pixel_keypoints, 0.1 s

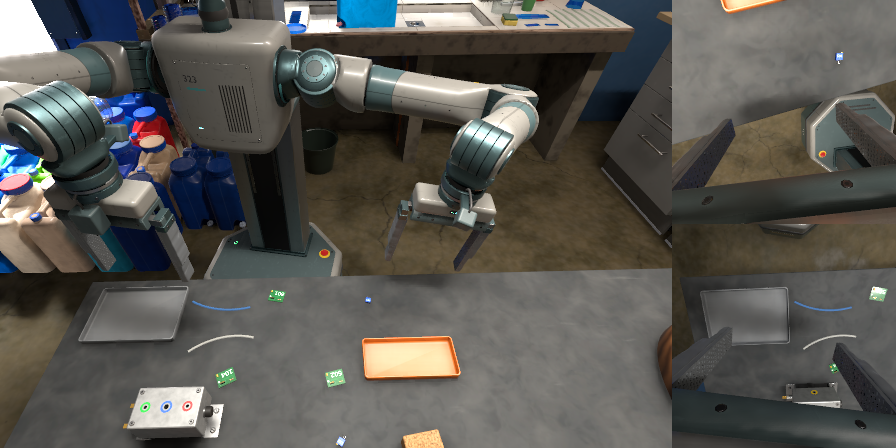R -307 68 587, 0 70 71, 99 11 -12, 128. L 172 66 710, -14 67 73, -99 -15 -5, 128. Base. Camera 624, -1 -70 -71

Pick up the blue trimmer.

R278480500269552500353569500 L593496495535548496609566495 B500500500
